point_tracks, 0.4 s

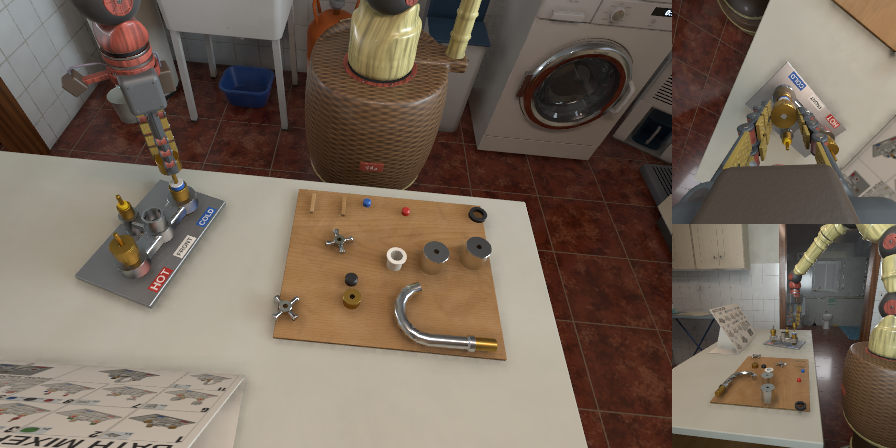R -298 -121 720, -6 60 80, 48 72 -50, 38. Camera 686, 5 -60 -80
0: (143.4, 96.4, 0.624)
1: (160.9, 143.8, 0.734)
2: (169.7, 164.9, 0.705)

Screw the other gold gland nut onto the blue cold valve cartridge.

0: (147.7, 107.3, 0.640)
1: (164.9, 153.9, 0.748)
2: (172.1, 170.9, 0.724)
